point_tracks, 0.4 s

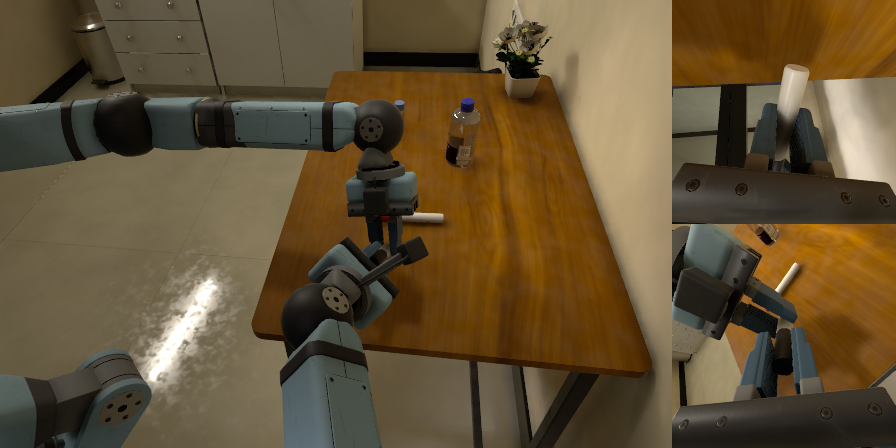R 54 51 654, 42 -29 86, 69 72 -10, 17. L 76 30 716, 11 96 26, 94 -1 -34, 17. Camera 642, -5 -72 -69
0: (337.4, 297.5, 0.551)
1: (364.7, 250.8, 0.656)
2: (383.6, 270.3, 0.652)
10: (378.9, 163.7, 0.685)
11: (397.7, 243.0, 0.710)
12: (373.9, 243.1, 0.722)

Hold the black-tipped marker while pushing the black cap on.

0: (337.4, 297.5, 0.551)
1: (355.6, 241.7, 0.658)
2: (392.4, 279.7, 0.651)
10: (379.0, 163.5, 0.685)
11: (392.3, 242.9, 0.713)
12: (379.3, 243.0, 0.719)
